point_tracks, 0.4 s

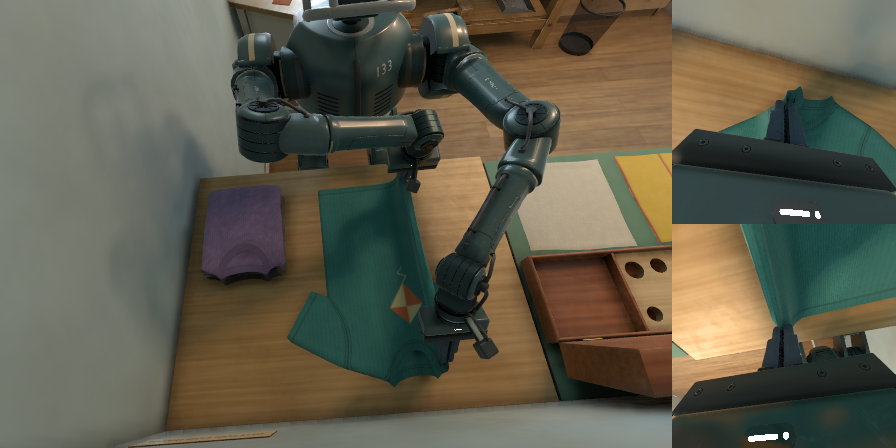R 173 -124 816, 2 27 96, -99 10 -1, 3. L 215 255 630, 8 83 56, -100 10 0, 4. Base. Camera 1566, -4 -43 -90
0: (413.4, 151.4, 0.700)
1: (407.6, 173.8, 0.816)
2: (398.6, 174.7, 0.816)
10: (452.5, 312.1, 0.563)
11: (438.9, 353.8, 0.630)
12: (450.9, 352.7, 0.630)
base: (0.000, 0.000, 0.000)

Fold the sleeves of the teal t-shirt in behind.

0: (411.9, 150.7, 0.697)
1: (405.8, 173.3, 0.813)
2: (398.0, 174.1, 0.813)
10: (450.9, 312.0, 0.560)
11: (438.4, 353.9, 0.627)
12: (448.6, 352.9, 0.627)
